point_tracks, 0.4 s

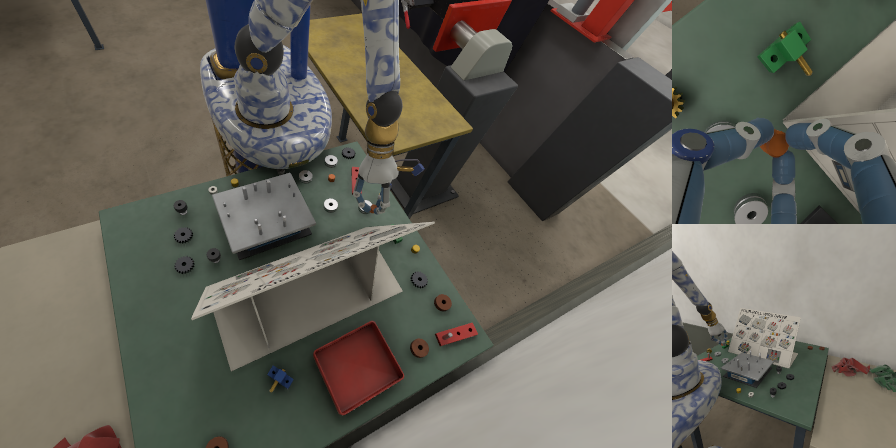R 100 -42 806, 0 79 62, -63 48 -61, 15, tips 0 -17 146, 9 5 144, -16 9 147. Base. Camera 725, 12 -51 -85
0: (378.0, 164.0, 0.732)
1: (377.9, 203.5, 0.817)
2: (370.4, 209.7, 0.796)
3: (0.000, -0.017, 0.146)
4: (0.009, 0.005, 0.144)
5: (-0.016, 0.009, 0.147)
base: (0.000, 0.000, 0.000)

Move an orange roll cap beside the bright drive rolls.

0: (362.0, 164.7, 0.727)
1: (367.9, 202.5, 0.813)
2: (365.7, 207.5, 0.800)
3: (0.000, -0.012, 0.144)
4: (0.010, 0.006, 0.143)
5: (-0.012, 0.002, 0.144)
